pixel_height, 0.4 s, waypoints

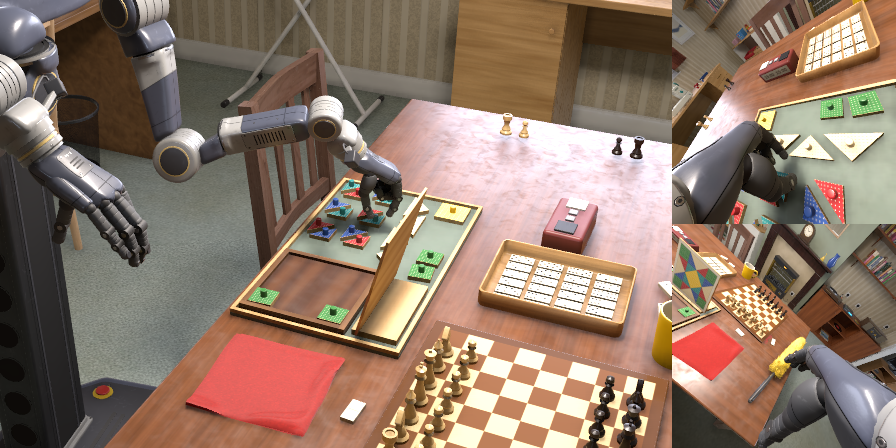R -294 662 1070, 0 100 0, 97 0 -25, 96, tips 15 -12 123, 21 106 124, 4 106 125, -13 107 122, -28 104 102. L 107 963 1689, -1 100 0, -97 -1 -23, 13, tips 15 -28 124, 15 -67 126, 7 -44 74, -10 -40 66, -21 -39 59. Base. Camera 1024, 1 51 86, 100 -2 0

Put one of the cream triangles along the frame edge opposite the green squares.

R099241362500500500500 L413193056500496499500t500500500i500500500m500500500r500500499l500500500 B500500500
